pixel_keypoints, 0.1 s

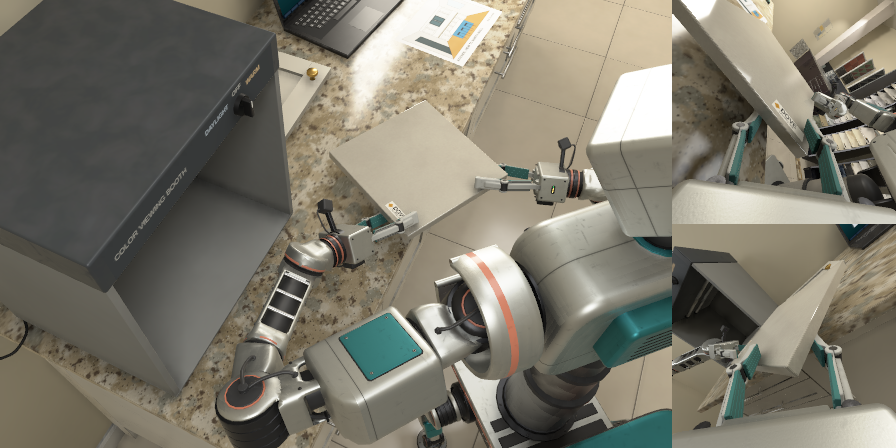R 331 -110 1386, -98 -11 19, 22 -40 89, 84. L 131 -12 1320, 74 -34 58, 64 5 -77, 73. Camera 1167, 0 -56 -83

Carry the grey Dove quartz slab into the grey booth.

R694462470637473473637443467 L510563465564532474534525468
